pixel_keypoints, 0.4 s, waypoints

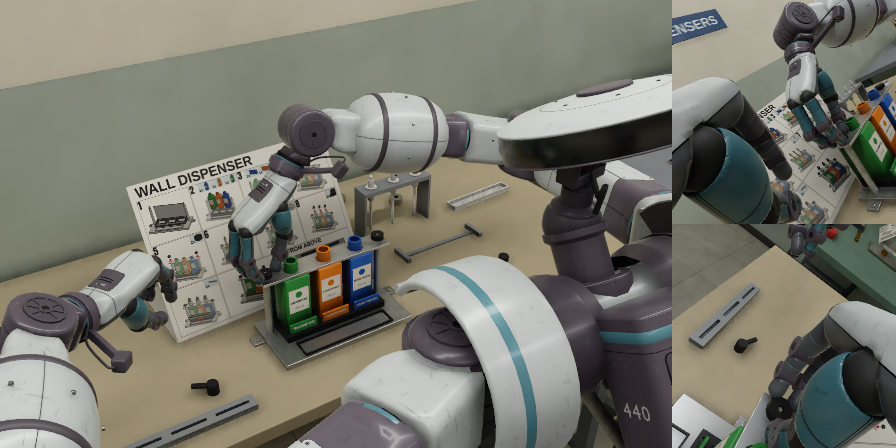R -125 76 1255, 3 86 51, -81 32 -49, 19, tips 21 37 153, 34 78 155, 9 75 155. L -260 122 1073, 20 40 89, -26 90 -35, 4, tips 21 -41 153, 24 -76 155, 8 -54 93. Base. Camera 1671, -2 -85 -52

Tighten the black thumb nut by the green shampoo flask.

R424475500435562494424565506t505537485i497479493m499484491 L291580500t500499500i500500500m500500500 B500500500
